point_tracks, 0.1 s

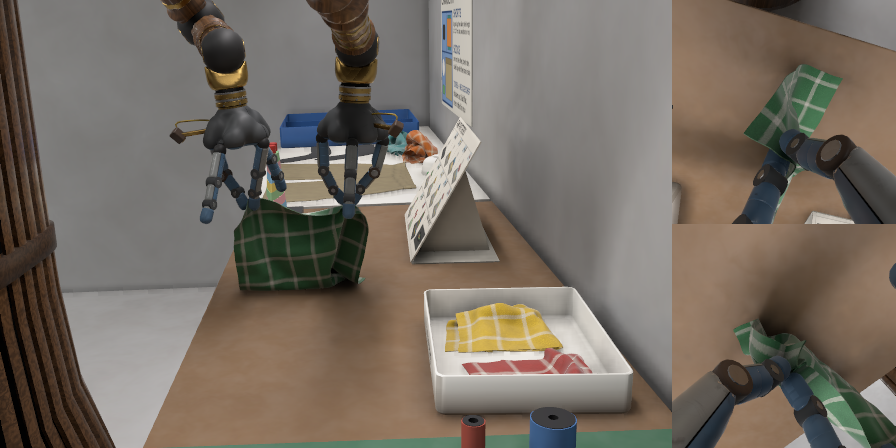R 26 -53 1465, -4 96 26, -100 -5 2, 0, tips 0 -6 179, 116 0 177, -2 12 179, -115 0 177. L -170 -46 1476, 13 96 26, -86 -2 51, 0, tips 0 9 181, 127 0 173, -3 -9 183, -116 0 177. Base. Camera 522, -4 -97 -26
0: (351.9, 132.6, 1.434)
1: (354.0, 195.5, 1.465)
2: (343.6, 194.9, 1.465)
3: (0.000, -0.006, 0.179)
4: (0.116, 0.000, 0.177)
5: (-0.002, 0.012, 0.179)
6: (-0.115, 0.000, 0.177)
10: (236.6, 137.3, 1.445)
11: (242.7, 198.8, 1.481)
12: (251.0, 198.9, 1.471)
13: (0.000, 0.009, 0.181)
14: (0.127, 0.000, 0.173)
15: (-0.003, -0.009, 0.183)
16: (-0.116, 0.000, 0.177)
base: (0.000, 0.000, 0.000)

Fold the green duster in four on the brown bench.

0: (351.6, 140.6, 1.420)
1: (353.6, 203.9, 1.451)
2: (343.1, 203.3, 1.451)
3: (0.000, 0.020, 0.161)
4: (0.115, 0.000, 0.177)
5: (0.000, -0.023, 0.153)
10: (235.2, 145.4, 1.432)
11: (241.4, 207.2, 1.468)
12: (249.5, 207.5, 1.456)
13: (0.000, -0.021, 0.161)
14: (0.129, 0.000, 0.170)
15: (0.000, 0.036, 0.153)
16: (-0.115, 0.000, 0.177)
